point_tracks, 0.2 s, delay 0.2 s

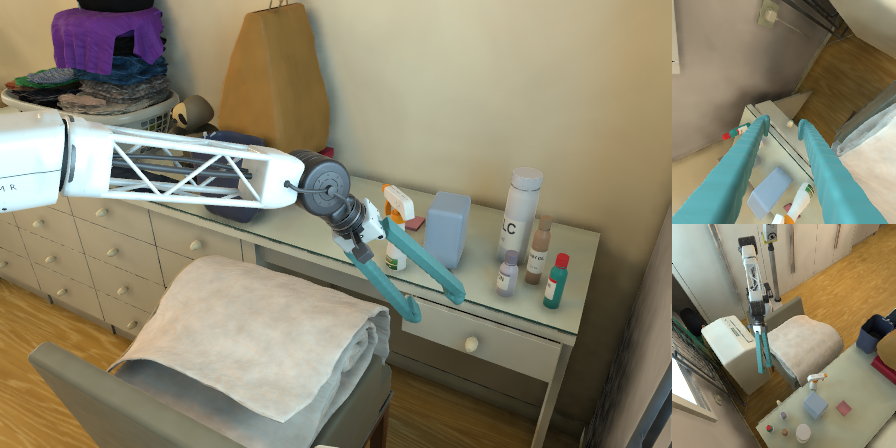R 196 156 1050, 57 54 62, -82 45 36, 70. Camera 957, 0 -86 -51
0: (402.6, 271.2, 0.975)
1: (451.1, 290.5, 1.034)
2: (411.8, 308.2, 1.066)

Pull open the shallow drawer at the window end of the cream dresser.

0: (440.6, 286.6, 1.021)
1: (478.1, 309.6, 1.089)
2: (436.4, 313.7, 1.127)
